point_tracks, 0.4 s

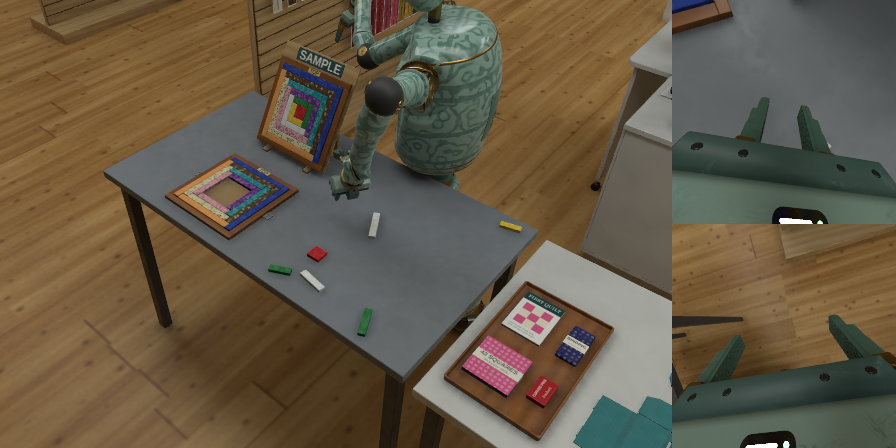R 48 -772 2584, -26 50 83, 69 -51 52, 110. L 25 -89 1944, -15 32 94, 96 -19 22, 38. Base. Camera 1313, 0 -74 -67
0: (355.2, 10.0, 2.485)
1: (335.9, 38.6, 2.550)
2: (357.5, 27.3, 2.618)
10: (350.3, 178.9, 1.831)
11: (352.4, 192.3, 1.950)
12: (334.2, 195.7, 1.937)
base: (0.000, 0.000, 0.000)

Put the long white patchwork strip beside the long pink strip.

0: (355.2, 10.0, 2.485)
1: (335.8, 38.6, 2.550)
2: (357.5, 27.3, 2.618)
10: (369.4, 193.5, 1.794)
11: (379.5, 208.5, 1.905)
12: (360.2, 206.8, 1.911)
